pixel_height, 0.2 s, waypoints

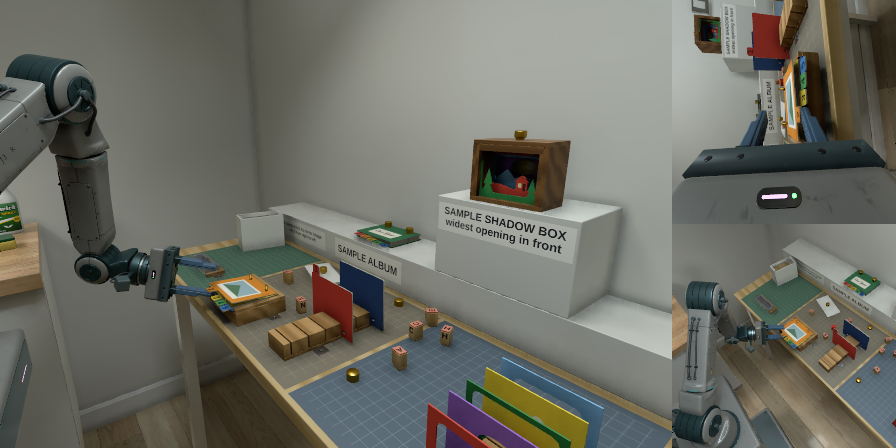R -280 338 800, 97 22 9, -21 97 -15, 48. Base. Camera 408, 0 26 96, 100 2 0

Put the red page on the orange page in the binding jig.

R207278072500500500500 B500500500
